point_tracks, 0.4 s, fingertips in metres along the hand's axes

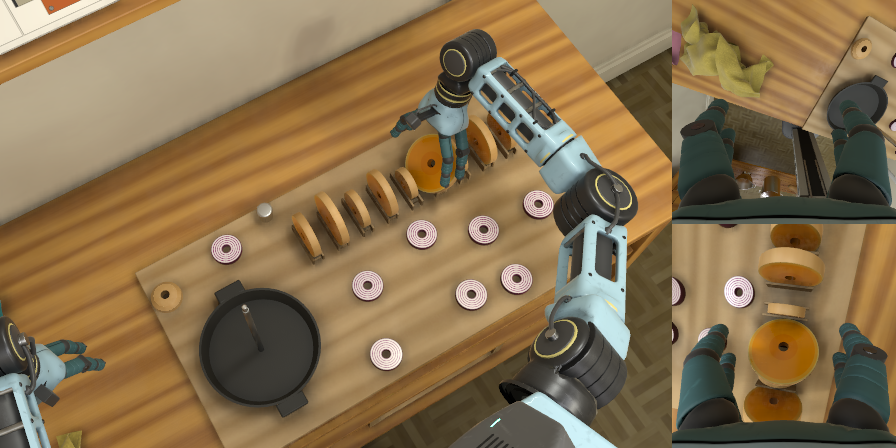R 161 -127 1459, -20 61 77, -62 -69 39, 112, tips 19 -66 131, 19 66 131, -19 66 131, -19 -66 131. L -381 229 1121, 2 39 92, 62 -72 30, 112, tips 19 66 131, 19 -66 131, -19 -66 131, -19 66 131. Base. Camera 1408, -2 -39 -92
0: (447.5, 101.2, 1.367)
1: (451.9, 175.5, 1.433)
2: (402.5, 126.6, 1.484)
3 thumb: (0.019, -0.066, 0.131)
4 index: (0.019, 0.066, 0.131)
5 middle: (-0.019, 0.066, 0.131)
6 ring: (-0.019, -0.066, 0.131)
10: (19.9, 372.6, 1.010)
11: (87.2, 354.9, 1.140)
12: (16.6, 431.5, 1.101)
13 thumb: (0.019, 0.066, 0.131)
14 index: (0.019, -0.066, 0.131)
15 middle: (-0.019, -0.066, 0.131)
16 ring: (-0.019, 0.066, 0.131)
base: (0.000, 0.000, 0.000)

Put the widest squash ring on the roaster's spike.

0: (445.4, 115.7, 1.403)
1: (450.0, 187.7, 1.469)
2: (402.0, 139.7, 1.521)
10: (20.0, 373.0, 1.010)
11: (87.3, 355.1, 1.139)
12: (16.7, 431.8, 1.101)
